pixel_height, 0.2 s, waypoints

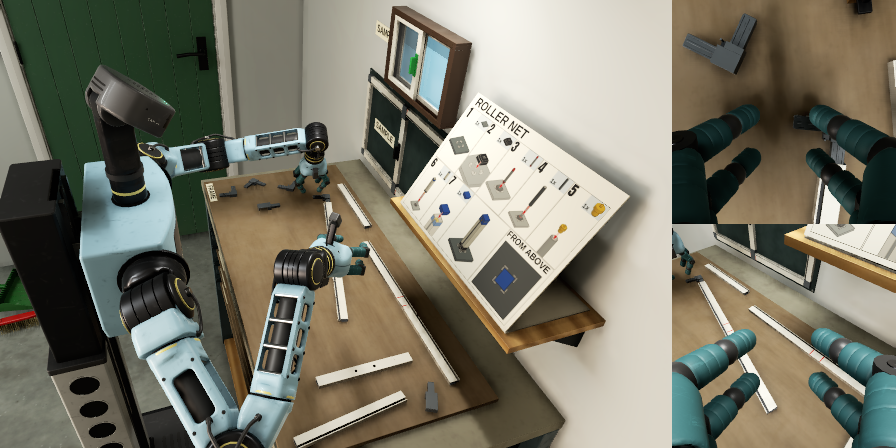R 62 663 801, 42 45 79, 89 -5 -45, 37, tips 19 -27 131, 19 27 131, -19 27 131, -19 -27 131. L -35 865 1374, -7 94 34, 98 0 20, 34, tips 19 25 131, 19 -25 131, -19 -26 131, -19 25 132. Base. Camera 937, 3 60 80, 100 -6 0

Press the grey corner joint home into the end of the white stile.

R347250275500500500501t500500500i500500500m500500500r500500500 L309184072500500500500t500500500i500500500m500500500r500500500 B500500500
